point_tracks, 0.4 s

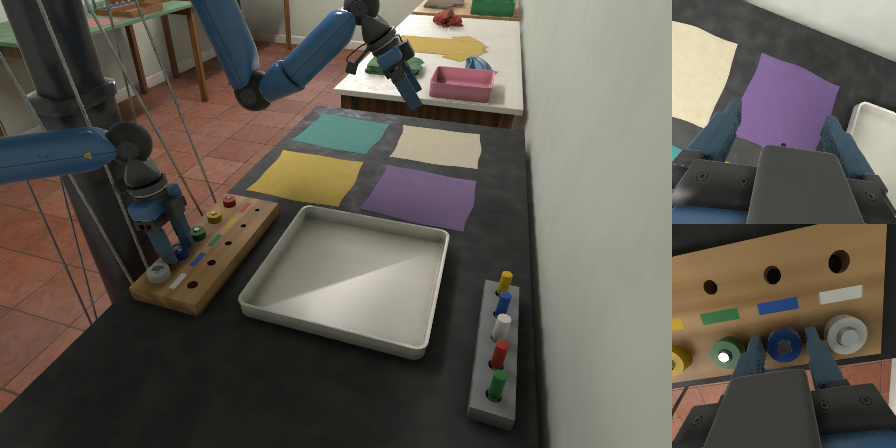R -314 48 876, 19 84 51, -31 55 -78, 48. L 180 -296 1016, 57 72 41, -14 57 -81, 92. Base. Camera 594, 0 -82 -58
0: (152.3, 194.7, 0.815)
1: (186.4, 237.6, 0.903)
2: (166.4, 257.8, 0.850)
10: (386.1, 48.2, 0.967)
11: (413.2, 102.6, 0.971)
12: (413.3, 86.3, 1.061)
base: (0.000, 0.000, 0.000)

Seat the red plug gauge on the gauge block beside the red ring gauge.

0: (160.9, 181.8, 0.778)
1: (198.8, 227.8, 0.863)
2: (178.5, 248.3, 0.810)
10: (386.1, 48.2, 0.967)
11: (413.3, 102.6, 0.971)
12: (413.3, 86.3, 1.061)
